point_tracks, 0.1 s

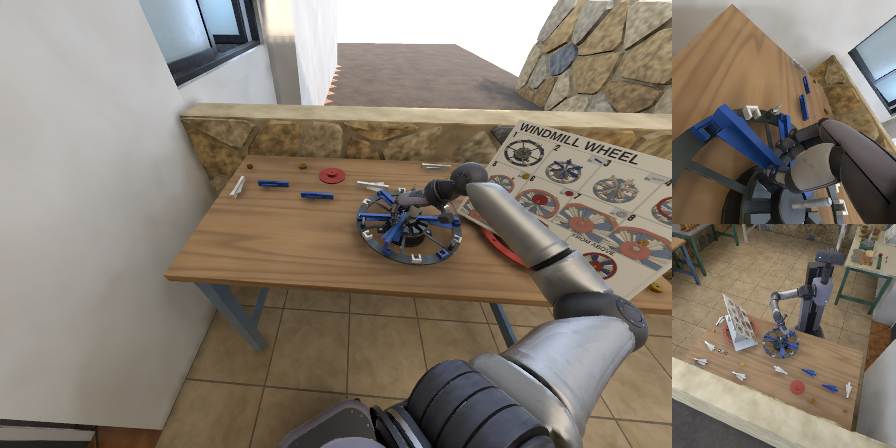R 180 -6 623, -7 70 71, -82 -44 36, 5, tips 12 31 104, 20 49 105, 5 49 105, -9 36 47. Base. Head -26 46. Camera 536, 0 -70 -72
0: (413.2, 185.5, 0.538)
1: (403.8, 223.0, 0.618)
2: (395.4, 219.0, 0.627)
3: (0.012, 0.031, 0.104)
4: (0.020, 0.049, 0.105)
5: (0.005, 0.049, 0.105)
6: (-0.009, 0.036, 0.047)
base: (0.000, 0.000, 0.000)
head: (-0.448, 0.798)

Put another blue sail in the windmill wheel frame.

0: (415.5, 186.6, 0.542)
1: (404.8, 223.8, 0.622)
2: (398.1, 220.7, 0.629)
3: (0.014, 0.045, 0.099)
4: (0.019, 0.042, 0.103)
5: (0.004, 0.042, 0.102)
6: (-0.009, 0.036, 0.048)
head: (-0.447, 0.798)
